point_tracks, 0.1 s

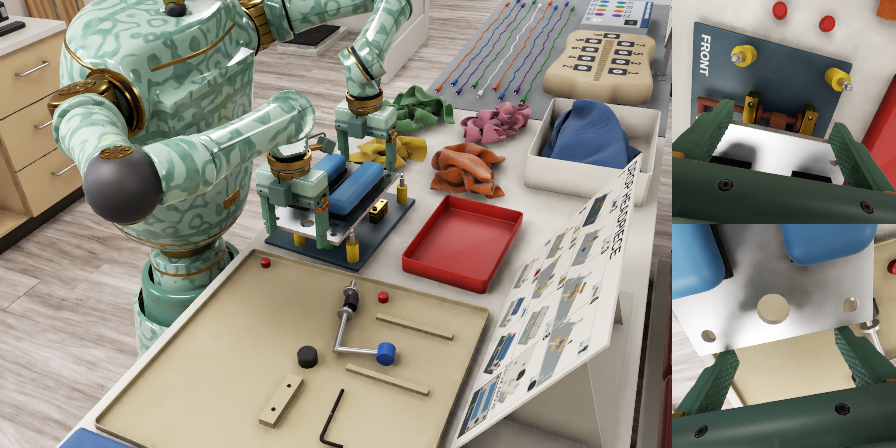R -68 15 1072, 4 84 54, 87 24 -42, 90. L 63 -126 1261, 7 78 62, 88 25 -41, 90. Base. Camera 737, -6 -82 -57
0: (289.6, 169.3, 1.007)
1: (268.2, 224.1, 1.095)
2: (323.2, 239.8, 1.049)
10: (363.9, 106.3, 1.187)
11: (391.5, 166.0, 1.238)
12: (342.1, 154.5, 1.284)
base: (0.000, 0.000, 0.000)

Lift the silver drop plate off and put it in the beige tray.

0: (282.0, 174.7, 0.988)
1: (261.6, 229.1, 1.078)
2: (317.7, 244.8, 1.033)
10: (355.1, 111.3, 1.163)
11: (383.1, 173.1, 1.210)
12: (333.1, 161.5, 1.256)
